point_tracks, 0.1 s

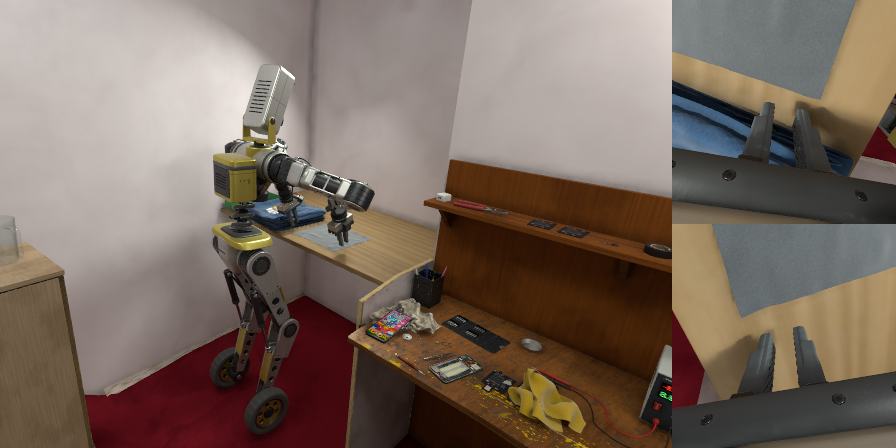R 33 75 1708, 14 81 58, 68 -50 54, 20. L -202 -12 1925, 22 84 50, -67 50 -54, 20. Base. Camera 1492, 6 -95 -32
0: (338.8, 217.9, 1.639)
1: (339.5, 243.0, 1.698)
2: (345.7, 238.1, 1.719)
10: (286.5, 199.2, 1.865)
11: (290.4, 222.7, 1.914)
12: (296.5, 218.6, 1.936)
base: (0.000, 0.000, 0.000)

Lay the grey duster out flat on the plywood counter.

0: (341.7, 212.1, 1.646)
1: (341.3, 238.1, 1.698)
2: (347.6, 233.8, 1.721)
10: (289.7, 194.2, 1.870)
11: (291.9, 218.2, 1.915)
12: (298.1, 214.7, 1.938)
